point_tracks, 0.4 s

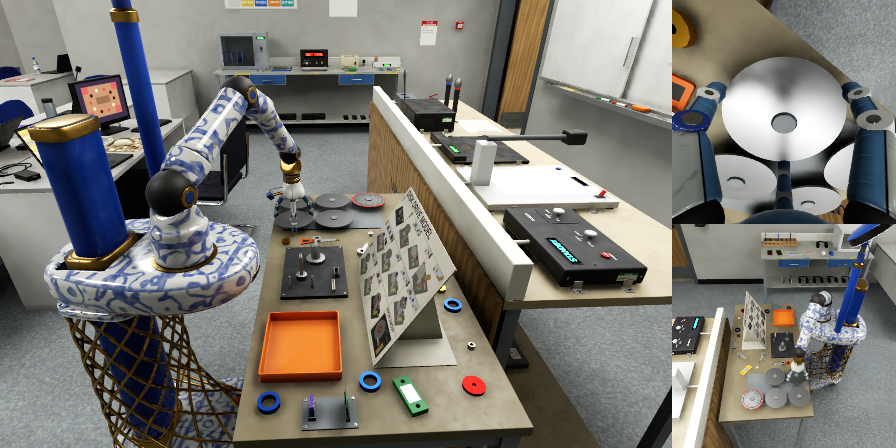R -156 -22 1485, 0 88 47, -11 -47 88, 136, tips 0 -76 148, 66 38 148, -65 38 148. Base. Camera 1512, 0 -88 -47
0: (291.2, 187.5, 1.428)
1: (293.4, 227.3, 1.416)
2: (292.6, 208.0, 1.553)
3: (0.000, -0.076, 0.148)
4: (0.066, 0.038, 0.148)
5: (-0.065, 0.038, 0.148)
base: (0.000, 0.000, 0.000)

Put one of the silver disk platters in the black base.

0: (291.2, 186.6, 1.426)
1: (293.3, 225.3, 1.423)
2: (292.7, 208.3, 1.544)
3: (0.000, -0.062, 0.150)
4: (0.048, 0.028, 0.152)
5: (-0.048, 0.028, 0.152)
